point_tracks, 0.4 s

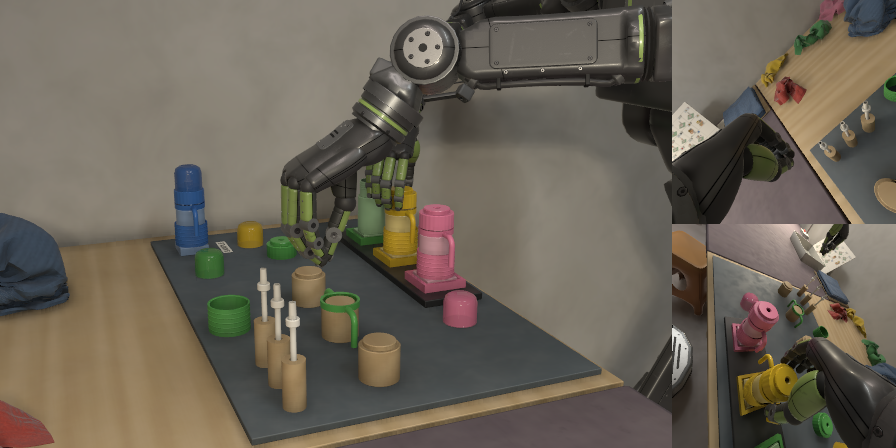R 112 -48 1357, 0 95 30, -33 29 -90, 65, tips 15 7 125, 21 86 126, 3 87 126, -13 86 121, -28 89 109. L -16 25 819, 0 96 29, 98 -6 18, 0, tips 15 -41 124, 22 -51 126, 4 -50 125, -12 -51 121, -28 -53 110. Base. Camera 470, -1 -96 -28
0: (402.1, 125.8, 1.321)
1: (406.3, 189.0, 1.395)
2: (393.8, 201.6, 1.319)
3: (0.015, 0.007, 0.125)
4: (0.021, 0.086, 0.126)
5: (0.003, 0.087, 0.126)
6: (-0.013, 0.086, 0.121)
7: (-0.028, 0.089, 0.109)
10: (318.4, 132.7, 0.784)
11: (328.9, 246.9, 0.821)
12: (309.8, 248.1, 0.817)
13: (0.015, -0.041, 0.124)
14: (0.022, -0.051, 0.126)
15: (0.004, -0.050, 0.125)
16: (-0.012, -0.051, 0.121)
17: (-0.028, -0.053, 0.110)
base: (0.000, 0.000, 0.000)

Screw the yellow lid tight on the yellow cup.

0: (403.0, 125.5, 1.321)
1: (391.3, 189.0, 1.395)
2: (411.6, 201.2, 1.318)
6: (-0.012, 0.086, 0.121)
7: (-0.028, 0.088, 0.109)
10: (318.4, 132.7, 0.784)
11: (329.1, 246.9, 0.821)
12: (309.8, 248.1, 0.817)
13: (0.015, -0.045, 0.123)
14: (0.021, -0.048, 0.125)
16: (-0.012, -0.051, 0.122)
